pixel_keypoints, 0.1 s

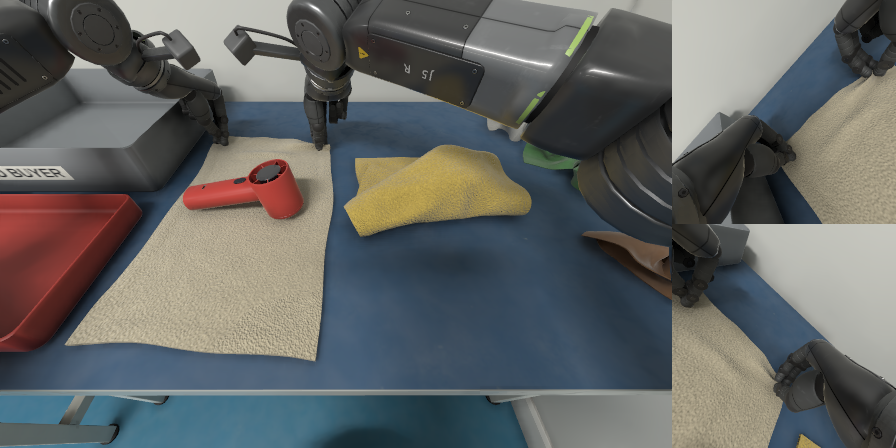R -31 -158 452, -1 66 75, -11 -75 65, 0, tips 17 39 123, 22 53 124, 6 47 125, -10 43 56, -22 42 51. L -226 -164 458, 0 64 77, -28 74 -62, 0, tips 16 -52 123, 24 -48 125, 6 -50 124, -10 -42 57, -22 -41 51. Base. Head 0 20. Camera 1033, 0 -66 -75

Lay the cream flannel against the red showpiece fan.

R479269501t502529486i498488495m497484490r500500500l501499501 L351259487372379464391357514t500535502i501472501m500475501r500501505l501502507 B500500500
